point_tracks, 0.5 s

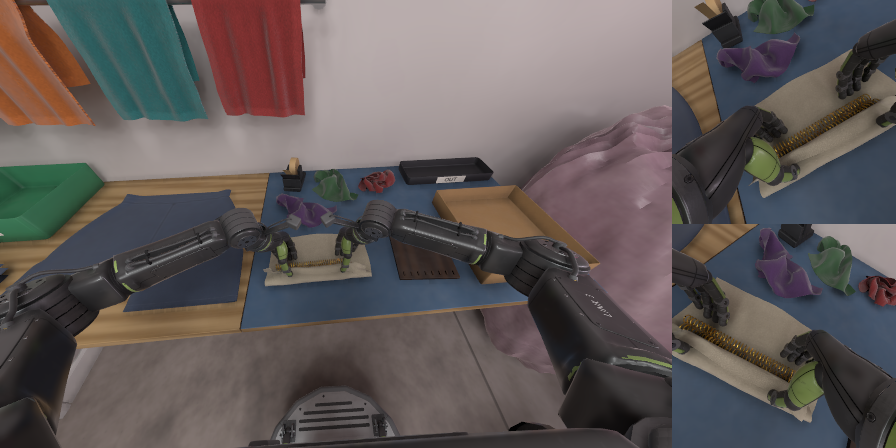R 15 102 645, -22 86 47, -14 -50 85, 56, tips 15 11 124, 21 82 125, 4 83 125, -12 83 122, -27 85 109. L -127 113 633, 27 83 49, 3 50 -86, 54, tips 15 -14 124, 21 -82 125, 4 -83 125, -12 -81 122, -27 -84 109. Base. Head -3 46. Camera 1345, 0 -69 -72
0: (351.0, 222.8, 0.589)
1: (342.6, 267.3, 0.613)
2: (338.2, 250.4, 0.677)
3: (0.015, 0.011, 0.124)
4: (0.021, 0.082, 0.125)
5: (0.004, 0.083, 0.125)
6: (-0.012, 0.083, 0.122)
7: (-0.027, 0.085, 0.109)
10: (272.9, 228.4, 0.574)
11: (288.1, 272.1, 0.602)
12: (291.8, 254.9, 0.665)
13: (0.015, -0.014, 0.124)
14: (0.021, -0.082, 0.125)
15: (0.004, -0.083, 0.125)
16: (-0.012, -0.081, 0.122)
17: (-0.027, -0.084, 0.109)
base: (0.000, 0.000, 0.000)
head: (-0.051, 0.805)

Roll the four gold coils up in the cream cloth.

0: (351.2, 223.5, 0.588)
1: (342.8, 267.8, 0.614)
2: (338.4, 250.4, 0.678)
5: (0.004, 0.084, 0.125)
10: (273.3, 229.0, 0.575)
11: (288.3, 272.4, 0.604)
12: (292.0, 254.2, 0.669)
13: (0.015, -0.011, 0.124)
14: (0.022, -0.082, 0.125)
15: (0.004, -0.082, 0.125)
16: (-0.012, -0.082, 0.122)
17: (-0.028, -0.085, 0.109)
